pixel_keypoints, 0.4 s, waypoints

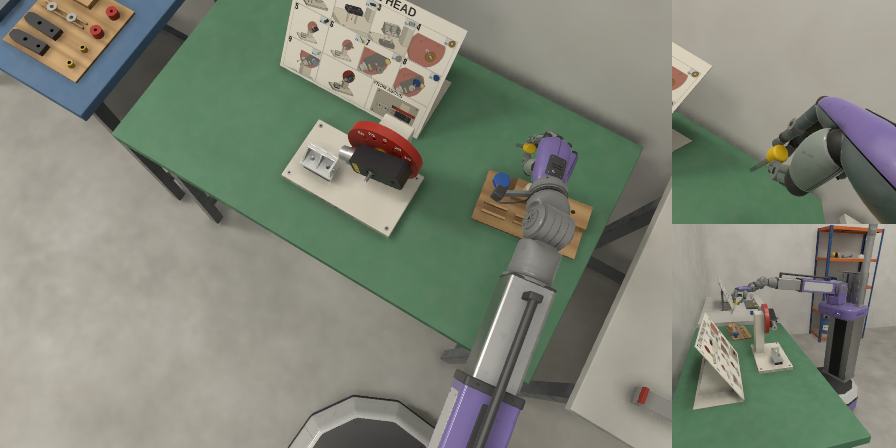R 393 -151 1018, 3 -27 96, 39 -88 -26, 13, tips 15 32 121, 24 61 123, 6 58 122, -8 29 64, -17 31 57. Base. Camera 1201, -1 -27 -96

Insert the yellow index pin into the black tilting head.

R636433463627382442632369436t502520492i498489497m500491496r500500499l500500501
